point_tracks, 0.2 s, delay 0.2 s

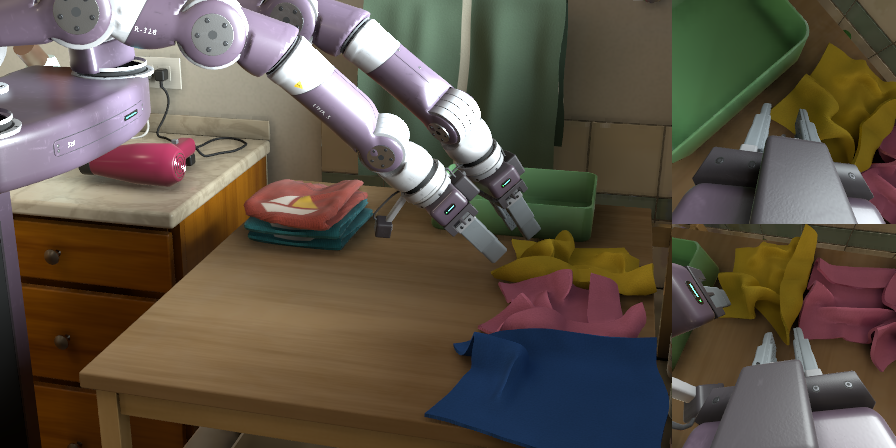R 220 32 1403, 70 63 35, 17 33 -93, 28. L 289 0 1533, 54 70 48, 37 31 -87, 37. Base. Camera 1383, -1 -94 -34
0: (433.4, 191.4, 1.361)
1: (483.9, 239.3, 1.425)
2: (494.5, 251.2, 1.381)
10: (484.5, 167.1, 1.476)
11: (530.4, 228.6, 1.508)
12: (510.7, 217.2, 1.558)
base: (0.000, 0.000, 0.000)

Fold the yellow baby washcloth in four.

0: (433.4, 191.5, 1.361)
1: (483.9, 239.5, 1.425)
2: (494.4, 251.4, 1.381)
10: (484.0, 165.9, 1.483)
11: (529.0, 229.6, 1.509)
12: (512.2, 217.8, 1.560)
